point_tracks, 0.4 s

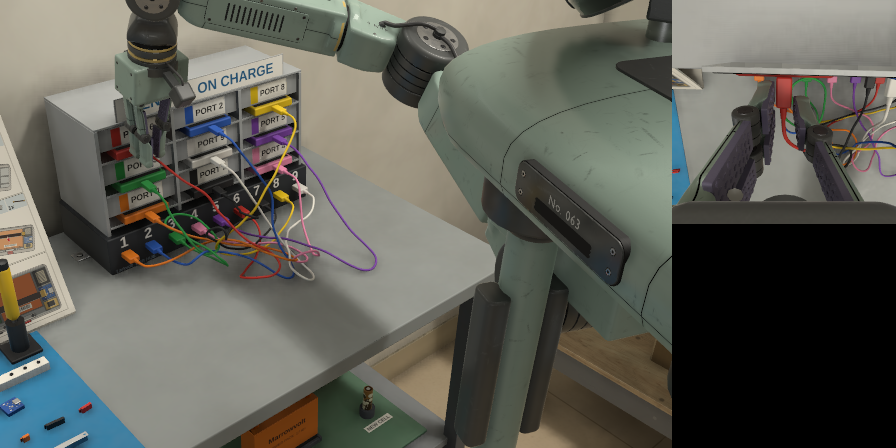R -266 -110 1186, -16 76 63, 73 -34 60, 15. Base. Camera 737, 2 -85 -52
0: (150.7, 72.7, 1.110)
1: (138.2, 149.8, 1.175)
2: (159.6, 142.7, 1.196)
base: (0.000, 0.000, 0.000)

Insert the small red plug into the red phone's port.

0: (151.5, 70.6, 1.106)
1: (134.9, 148.9, 1.168)
2: (163.2, 139.6, 1.196)
